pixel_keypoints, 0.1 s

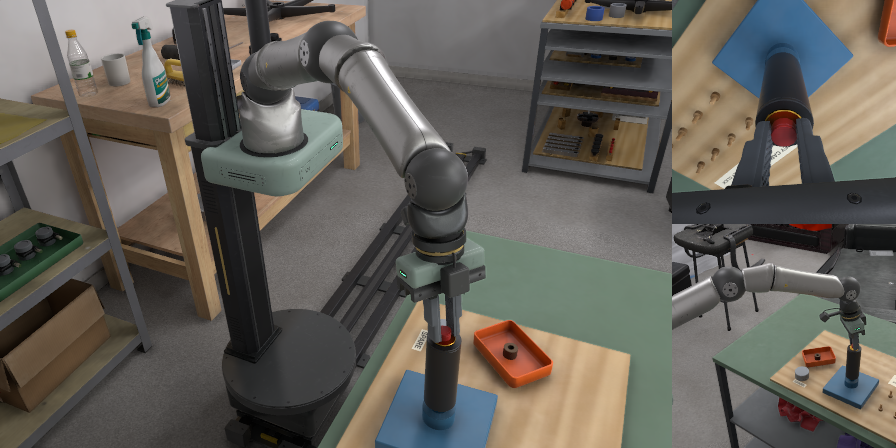R 151 147 820, 12 91 41, 91 -26 31, 19. Base. Camera 801, -5 -84 -54

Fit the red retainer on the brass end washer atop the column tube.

R602539499589662496623644502
